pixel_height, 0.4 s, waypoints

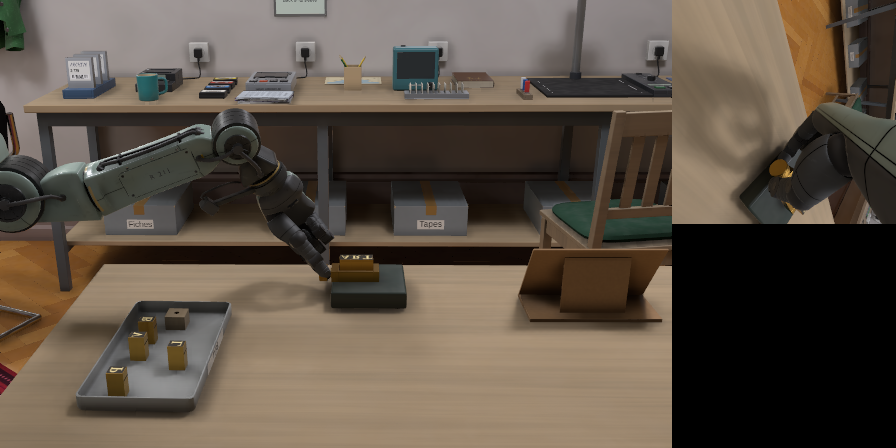R -27 505 1205, 60 71 -36, 3 43 90, 10, tips 19 35 148, 21 76 150, 9 52 80, -13 50 71. Base. Camera 550, 0 33 94, 100 1 0

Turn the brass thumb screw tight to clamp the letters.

R321268045536499499490t502517495i503483495m500501496r500501497 B500500500
